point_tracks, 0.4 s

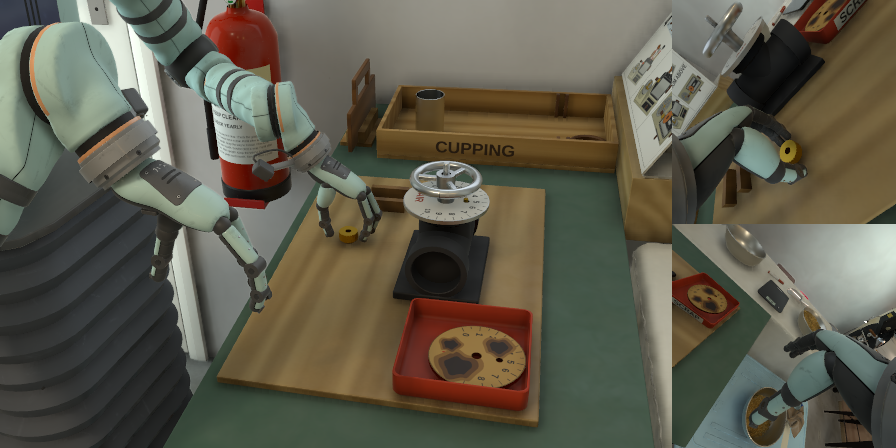R -108 49 641, 4 86 51, 92 16 -35, 81, tips 13 -10 103, 18 89 104, 3 90 105. L 17 11 1104, 5 86 51, -97 -8 23, 37, tips 13 -13 105, 18 -63 105, 4 -62 106. Base. Camera 599, -5 -86 -51
0: (186.6, 151.6, 0.580)
1: (156.6, 270.2, 0.658)
2: (260.2, 292.2, 0.623)
3: (0.013, -0.010, 0.103)
4: (0.018, 0.089, 0.104)
5: (0.003, 0.090, 0.105)
10: (343.2, 155.7, 1.043)
11: (327.5, 228.7, 1.111)
12: (366.0, 232.0, 1.098)
13: (0.013, -0.013, 0.105)
14: (0.018, -0.063, 0.105)
15: (0.004, -0.062, 0.106)
base: (0.000, 0.000, 0.000)

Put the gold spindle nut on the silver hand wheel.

0: (186.3, 151.5, 0.580)
1: (156.4, 270.1, 0.658)
2: (260.0, 292.1, 0.623)
10: (343.1, 155.7, 1.043)
11: (332.3, 229.1, 1.109)
12: (361.0, 231.6, 1.099)
13: (0.013, -0.020, 0.105)
14: (0.018, -0.054, 0.105)
15: (0.004, -0.053, 0.106)
